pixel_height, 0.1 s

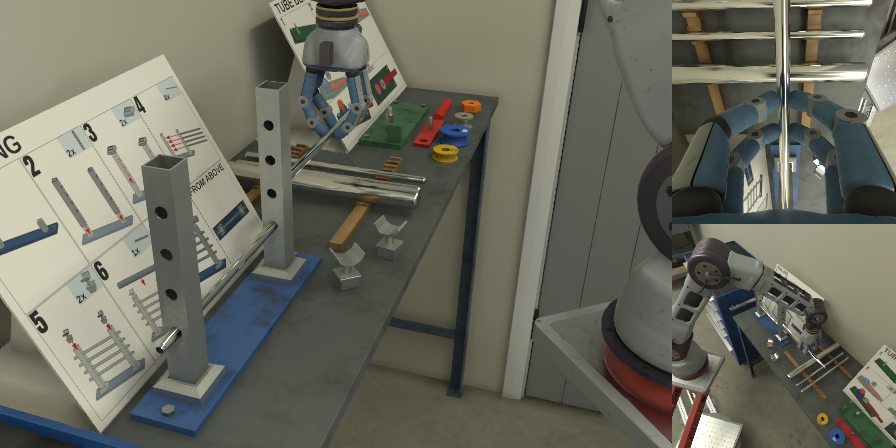R -1 398 1055, -1 100 -1, 94 1 -33, 6, tips 19 -11 146, 18 11 146, -18 11 146, -18 -11 146. Base. Camera 539, 0 47 88, 100 0 0

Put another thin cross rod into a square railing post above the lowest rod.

R330130141500500500494t500516492i500479489m500477488r500522489 B500500500
